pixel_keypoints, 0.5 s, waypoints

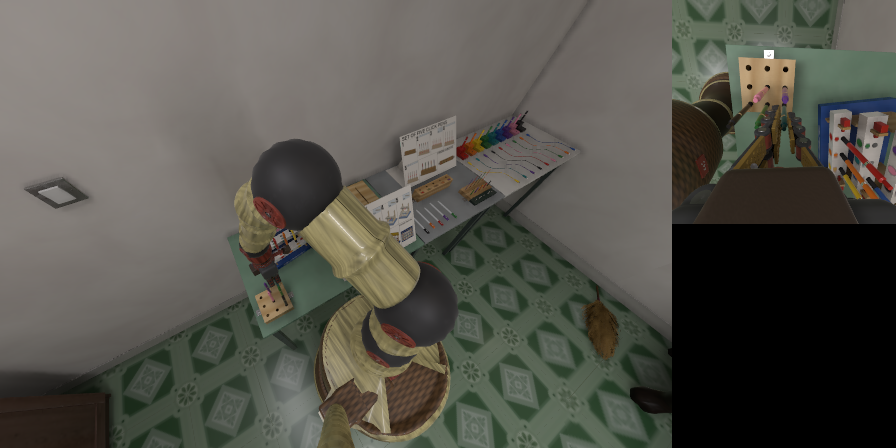R -241 214 862, -4 58 82, -58 -68 45, 10. Camera 969, 0 -57 -82

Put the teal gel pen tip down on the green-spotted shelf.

R422541408432568422429562416
